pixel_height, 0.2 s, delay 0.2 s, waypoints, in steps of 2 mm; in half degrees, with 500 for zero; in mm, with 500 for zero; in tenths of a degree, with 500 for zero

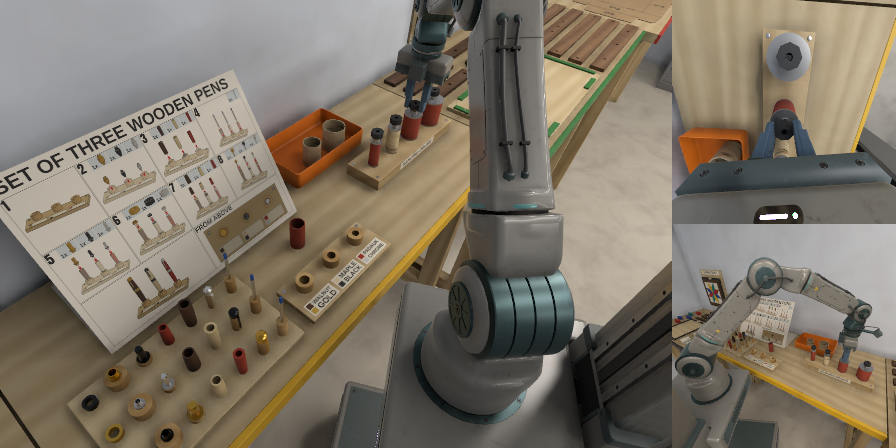R 211 516 871, 0 100 0, 86 0 -51, 25. Base. Camera 1495, 4 73 68, 100 -5 0

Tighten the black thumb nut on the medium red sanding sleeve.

R414102490500614500475 B500500500
